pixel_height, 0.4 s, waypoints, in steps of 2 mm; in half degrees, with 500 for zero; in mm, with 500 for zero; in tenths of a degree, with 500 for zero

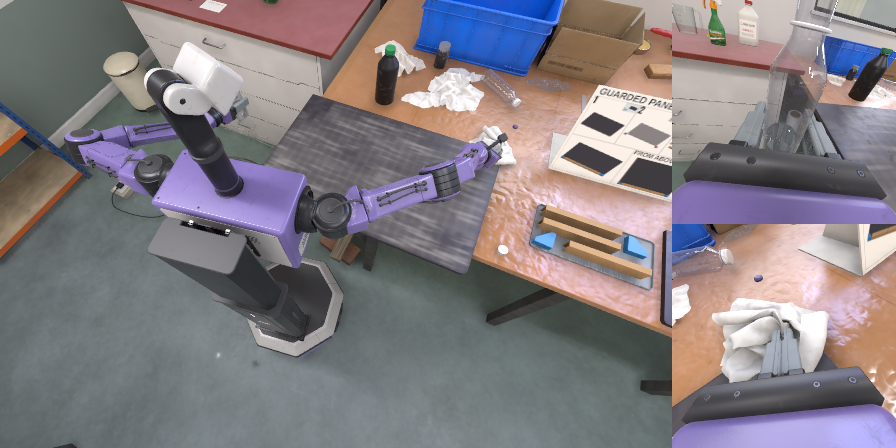R 573 968 774, 69 53 50, 59 1 -81, 3. L -410 860 981, 55 14 82, 83 0 -56, 50. Base. Camera 1823, -3 90 44, 100 4 0

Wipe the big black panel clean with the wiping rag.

R497154425500503500497 L239098482500500500494
